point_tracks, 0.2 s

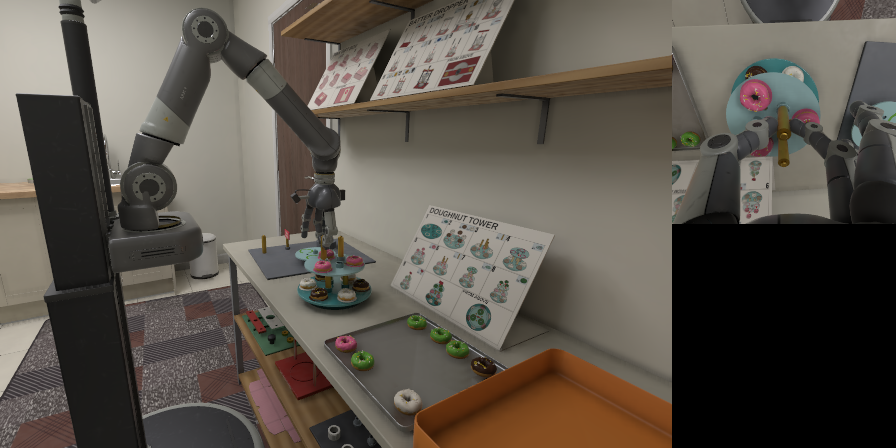R -37 49 1064, -2 96 27, -40 -26 88, 13, tips 0 -20 175, 30 94 176, 0 16 177, -30 94 176. Base. Camera 1246, 0 -97 -24
0: (323.2, 200.2, 1.031)
1: (324.7, 240.7, 1.049)
2: (320.7, 237.5, 1.078)
3: (0.000, -0.020, 0.175)
4: (0.030, 0.094, 0.176)
5: (0.000, 0.016, 0.177)
6: (-0.030, 0.094, 0.176)
base: (0.000, 0.000, 0.000)

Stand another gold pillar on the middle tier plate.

0: (323.2, 202.2, 1.032)
1: (324.0, 241.9, 1.056)
2: (321.5, 239.9, 1.074)
3: (0.000, -0.012, 0.172)
5: (0.000, 0.004, 0.173)
